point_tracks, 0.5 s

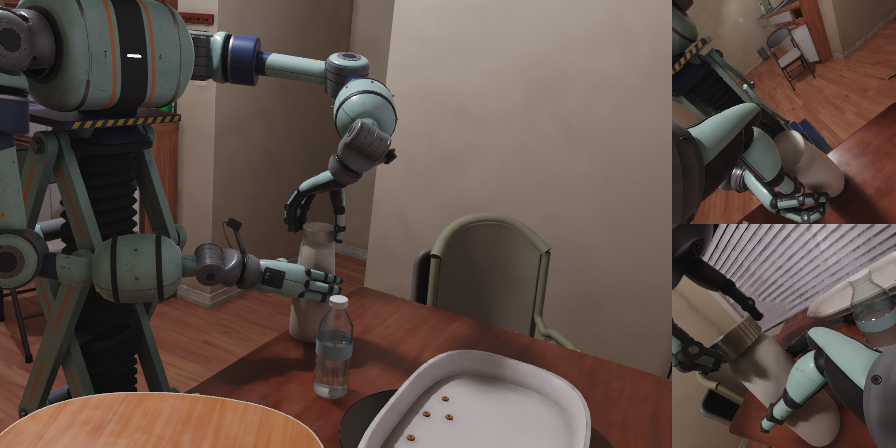R -47 106 1170, 45 13 88, 86 21 -47, 96, tips 15 -12 123, 21 104 125, 4 106 125, -13 106 121. L -34 12 1148, -9 96 27, 79 23 -56, 82, tips 16 1 125, 21 -96 125, 3 -95 125, -13 -94 122. Camera 1306, 9 -96 -28
0: (279.8, 272.0, 1.064)
1: (287.9, 268.3, 1.197)
2: (336.4, 283.0, 1.143)
3: (0.015, -0.012, 0.123)
4: (0.021, 0.104, 0.125)
5: (0.004, 0.106, 0.125)
6: (-0.013, 0.106, 0.121)
10: (322.6, 169.5, 1.115)
11: (338.1, 235.6, 1.119)
12: (298.1, 223.3, 1.176)
13: (0.016, 0.001, 0.125)
14: (0.021, -0.096, 0.125)
15: (0.003, -0.095, 0.125)
16: (-0.013, -0.094, 0.122)

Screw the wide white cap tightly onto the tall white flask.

0: (267.9, 268.2, 1.027)
1: (277.7, 264.7, 1.160)
2: (327.2, 279.7, 1.106)
3: (0.015, -0.013, 0.123)
4: (0.021, 0.105, 0.124)
6: (-0.013, 0.106, 0.122)
10: (323.0, 154.2, 1.106)
11: (340.4, 220.1, 1.116)
12: (297.2, 209.9, 1.163)
14: (0.020, -0.095, 0.125)
15: (0.003, -0.094, 0.125)
16: (-0.013, -0.095, 0.122)
